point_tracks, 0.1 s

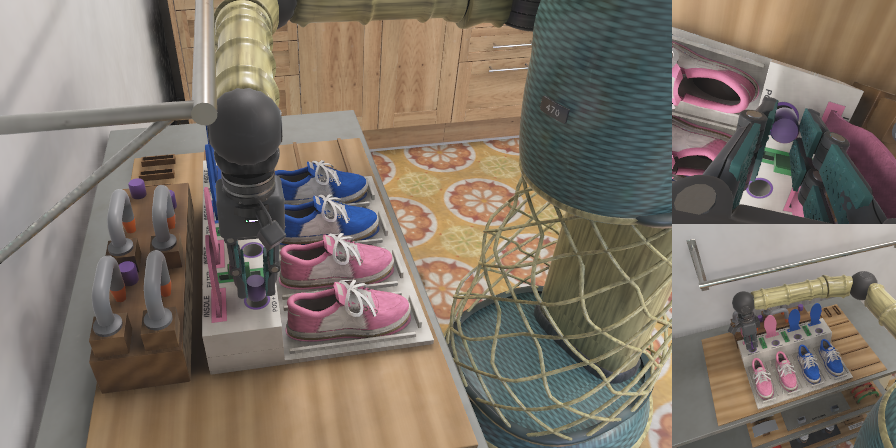R -111 70 832, -3 78 62, -98 8 -15, 24. Base. Camera 721, 0 -78 -63
0: (249.3, 203.6, 0.757)
1: (270.5, 272.4, 0.835)
2: (238.0, 275.5, 0.828)
base: (0.000, 0.000, 0.000)

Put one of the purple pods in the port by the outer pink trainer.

0: (248.9, 204.9, 0.762)
1: (267.9, 273.9, 0.839)
2: (239.7, 276.4, 0.833)
